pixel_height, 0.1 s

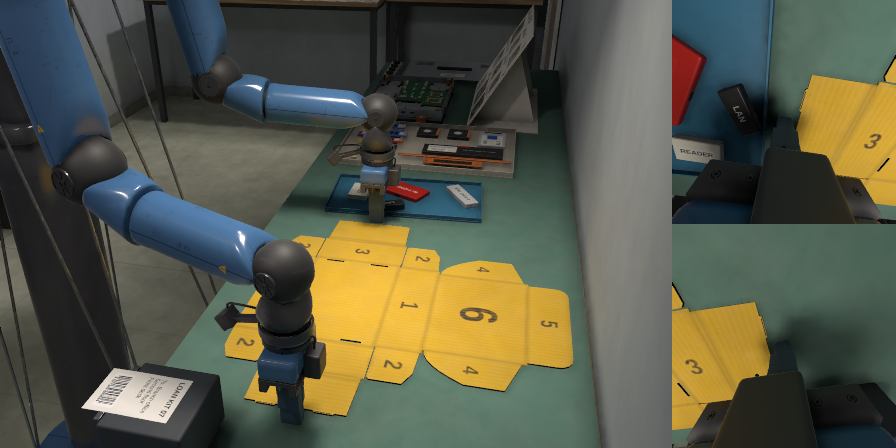R -71 645 674, 0 100 0, -25 0 -97, 0. L 73 645 1238, 0 100 0, -25 0 -97, 0. Base. Camera 657, -1 47 88, 100 2 0

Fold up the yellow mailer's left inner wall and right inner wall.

R291408012500500500500 L374217011500500500501 B500500500
